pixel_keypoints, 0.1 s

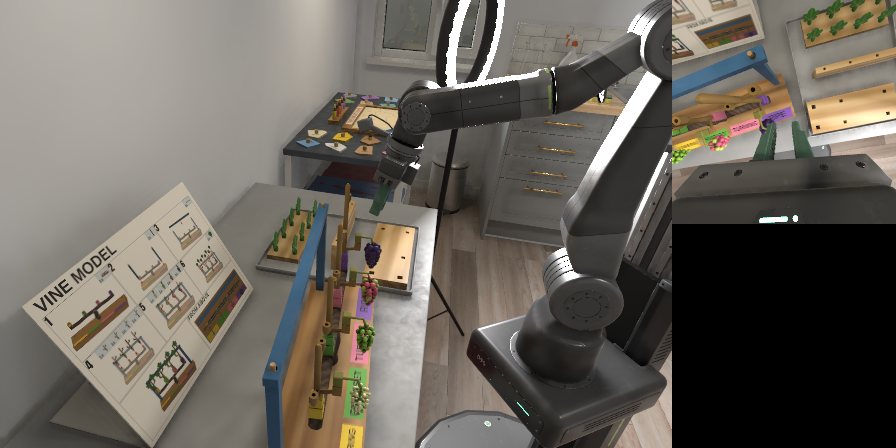R 86 -37 919, -31 80 51, 35 -40 85, 22. Base. Camera 692, 4 -86 -51

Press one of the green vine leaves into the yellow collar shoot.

R543389553521468555531461548 B500500500
